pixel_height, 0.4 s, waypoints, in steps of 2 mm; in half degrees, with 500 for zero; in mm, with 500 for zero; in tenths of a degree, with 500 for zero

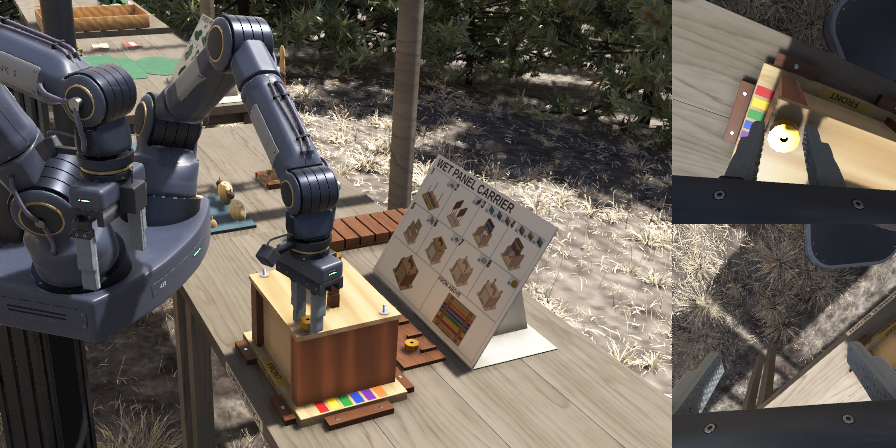R -281 488 960, 0 100 0, 27 0 96, 110. L -30 673 1126, 0 100 0, -66 -1 75, 34. Base. Camera 1629, 1 41 91, 100 -2 0

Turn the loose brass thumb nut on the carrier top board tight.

R115258570 L307318478500399499466 B500500500
